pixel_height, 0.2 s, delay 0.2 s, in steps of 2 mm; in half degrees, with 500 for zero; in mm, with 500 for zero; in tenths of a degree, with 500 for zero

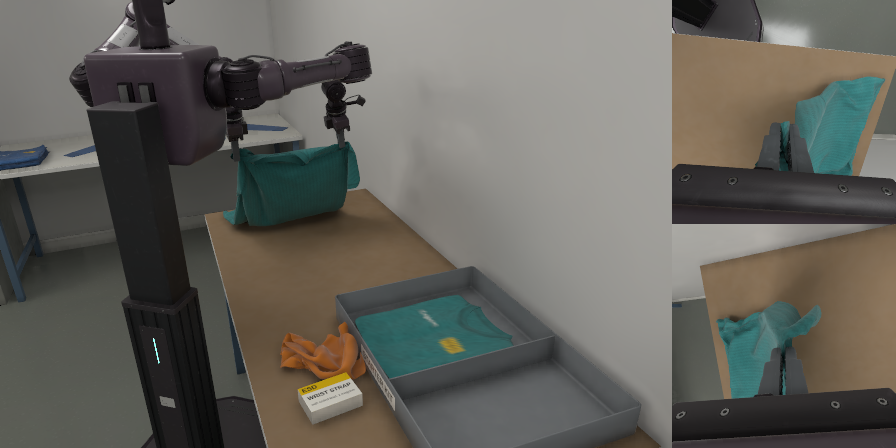R -6 504 1842, 8 95 30, 30 26 -92, 3. L -356 502 1729, -3 100 9, -31 -9 95, 8. Base. Camera 1645, -2 40 92, 100 5 0

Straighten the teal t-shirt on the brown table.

R341142570500500500499 L235156571500500500501 B414439500
